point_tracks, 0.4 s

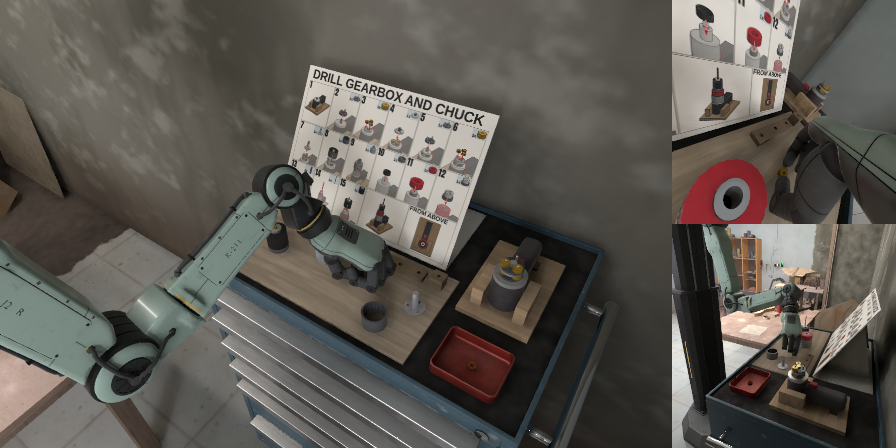R 48 109 924, 8 75 66, 97 9 -22, 7, tips 22 37 128, 24 75 131, 8 52 90, -14 48 79. Base. Camera 711, -5 -74 -67
0: (357.5, 234.5, 0.845)
1: (353.5, 279.8, 0.927)
2: (367.5, 281.5, 0.921)
3: (0.022, 0.037, 0.128)
4: (0.024, 0.075, 0.131)
5: (0.008, 0.052, 0.090)
6: (-0.014, 0.048, 0.079)
base: (0.000, 0.000, 0.000)

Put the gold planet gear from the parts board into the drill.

0: (357.4, 236.6, 0.848)
1: (354.4, 281.7, 0.930)
2: (366.3, 283.1, 0.925)
3: (0.022, 0.039, 0.128)
4: (0.024, 0.072, 0.130)
5: (0.008, 0.052, 0.089)
